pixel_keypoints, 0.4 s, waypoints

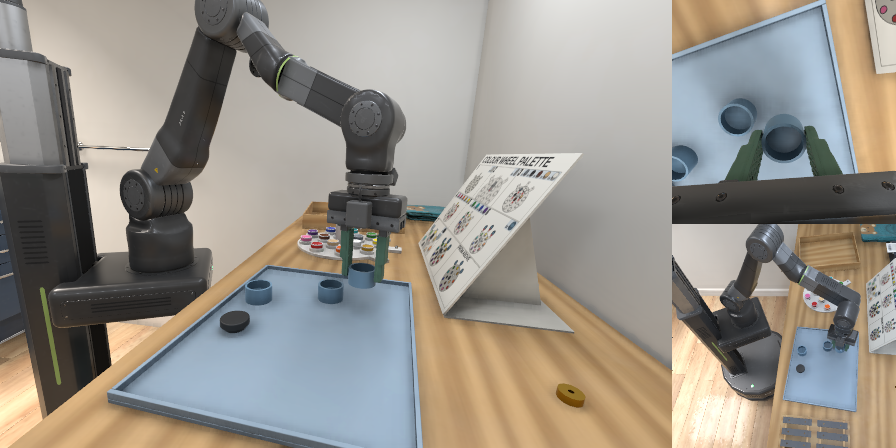R 42 73 484, -5 98 22, 91 13 -40, 43. Camera 249, 5 -97 -22

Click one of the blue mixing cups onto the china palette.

R542441771525526751550532768
